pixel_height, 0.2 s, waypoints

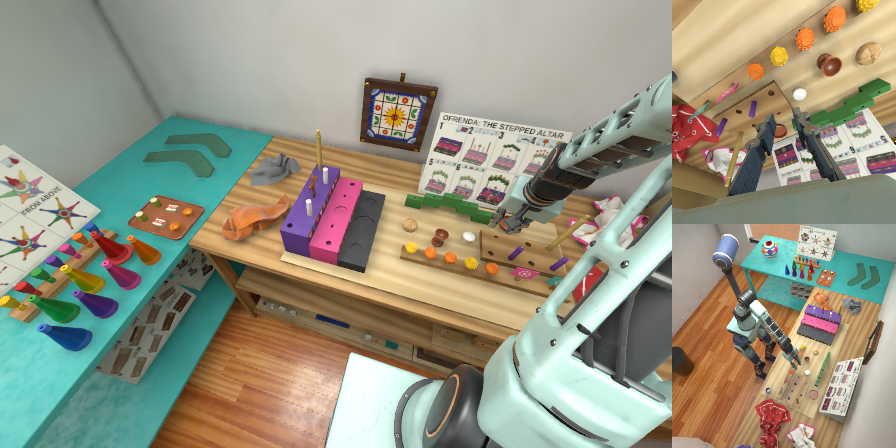R 456 558 432, 18 95 27, -84 0 55, 32. Base. Camera 751, 0 79 62, 100 0 0

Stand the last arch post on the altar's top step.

R522227185501511499500 B500500500
